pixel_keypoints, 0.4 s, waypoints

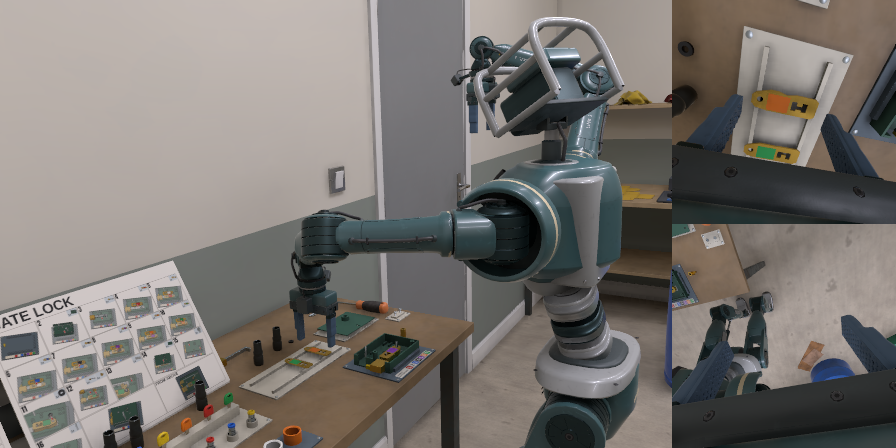R 403 -266 1583, 5 98 21, 58 -20 79, 110. L -48 275 1387, 6 98 21, 82 7 -56, 81. Base. Camera 595, -5 -98 -21

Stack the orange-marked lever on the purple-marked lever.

R644288500 L477613502497689503464676503 B500500500
